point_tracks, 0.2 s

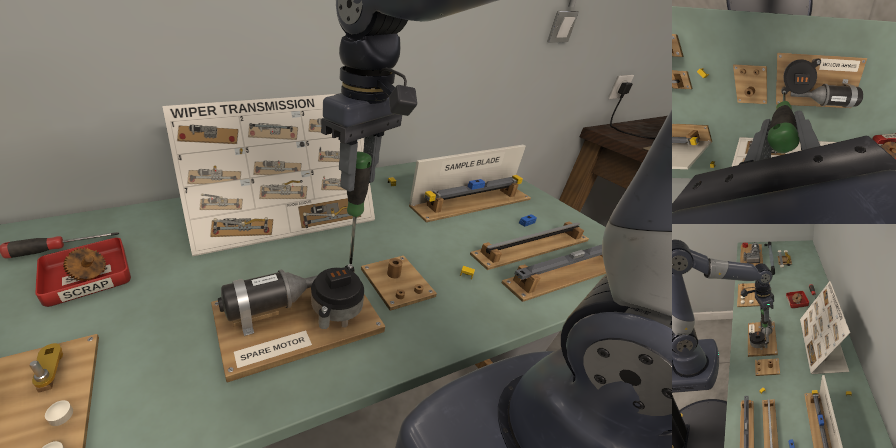R 33 -69 555, -5 82 56, -74 35 -58, 33. Base. Camera 1359, 4 -83 -56
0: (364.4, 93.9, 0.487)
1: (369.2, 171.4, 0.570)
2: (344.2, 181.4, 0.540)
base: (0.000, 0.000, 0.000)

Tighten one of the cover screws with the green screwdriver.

0: (363.8, 94.1, 0.488)
1: (360.1, 170.3, 0.573)
2: (352.6, 182.9, 0.538)
